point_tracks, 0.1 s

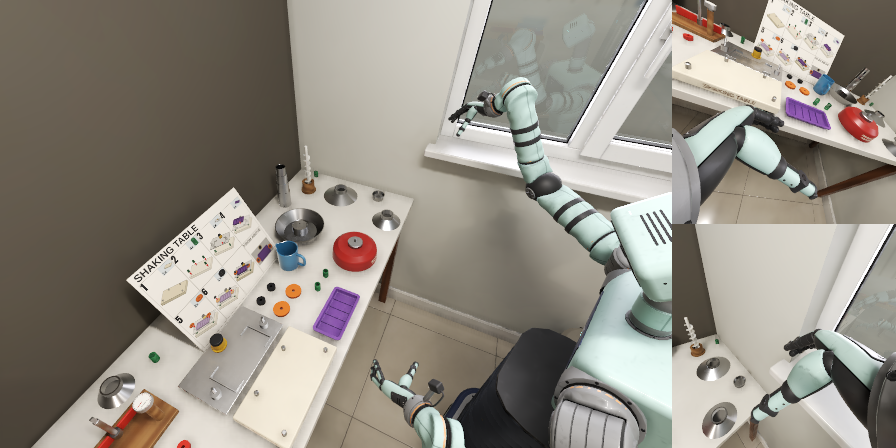R 388 -319 1018, -55 57 61, 4 -71 71, 81, tips 13 -10 103, 18 89 104, 3 90 105. L 148 352 782, 23 -33 92, 96 -10 -27, 81, tips 13 10 103, 18 -89 104, 3 -89 105. Base. Camera 898, 0 -73 -69
0: (485.5, 94.4, 0.945)
1: (458.2, 132.6, 0.982)
2: (451.0, 117.5, 1.053)
3: (0.013, -0.010, 0.103)
4: (0.018, 0.089, 0.104)
5: (0.003, 0.090, 0.105)
10: (391.1, 405.2, 0.672)
11: (414.8, 364.4, 0.769)
12: (374.2, 363.5, 0.796)
13: (0.013, 0.010, 0.103)
14: (0.018, -0.089, 0.104)
15: (0.003, -0.089, 0.105)
base: (0.000, 0.000, 0.000)

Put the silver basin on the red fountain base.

0: (485.9, 94.4, 0.943)
1: (458.5, 132.7, 0.980)
2: (451.3, 117.6, 1.051)
10: (391.2, 405.9, 0.671)
11: (415.0, 364.9, 0.767)
12: (374.3, 364.1, 0.795)
base: (0.010, -0.005, 0.016)
